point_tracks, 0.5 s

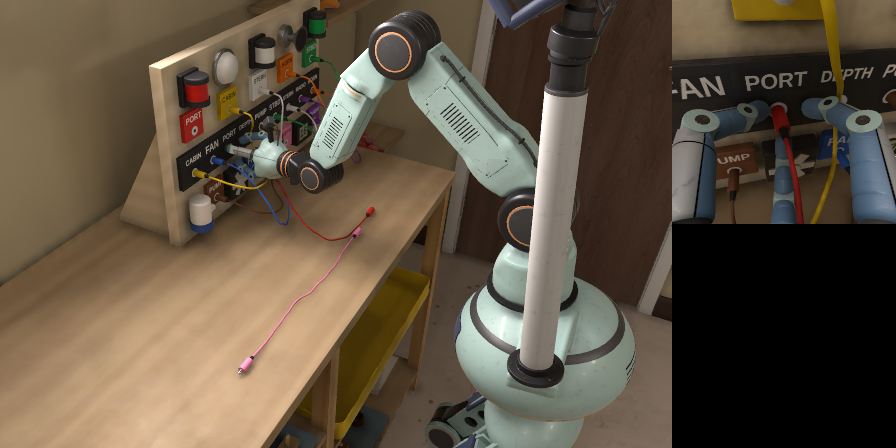R -228 -171 1512, -78 -26 57, 57 7 82, 37, tips 0 -24 145, 24 14 147, -24 14 147. Base. Camera 877, 4 -83 -56
0: (274.5, 159.6, 1.444)
1: (228.1, 147.2, 1.489)
2: (245.1, 151.2, 1.535)
3: (0.000, -0.024, 0.145)
4: (0.024, 0.014, 0.147)
5: (-0.024, 0.014, 0.147)
base: (0.000, 0.000, 0.000)

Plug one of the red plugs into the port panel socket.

0: (286.1, 162.7, 1.428)
1: (237.8, 149.9, 1.470)
2: (256.7, 154.2, 1.523)
3: (0.000, -0.036, 0.149)
